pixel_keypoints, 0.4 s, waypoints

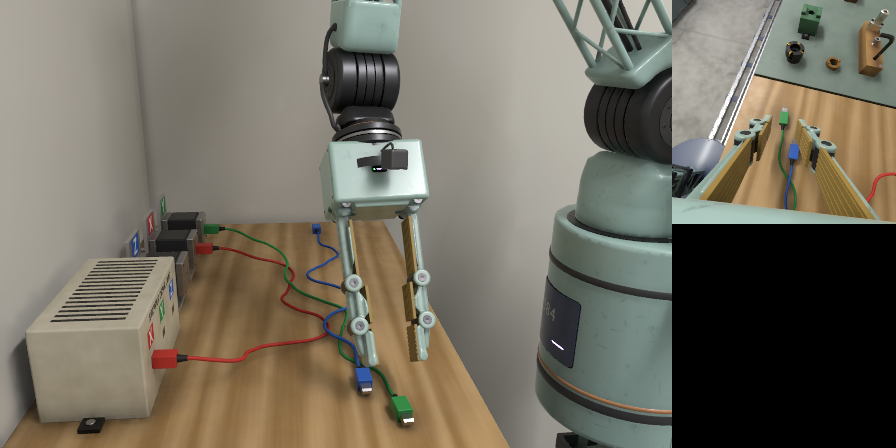R 67 139 702, 11 96 -25, -98 6 -19, 45. Base. Camera 413, 0 -95 -30

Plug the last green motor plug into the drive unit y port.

R548585483580734480542741484 B500500500
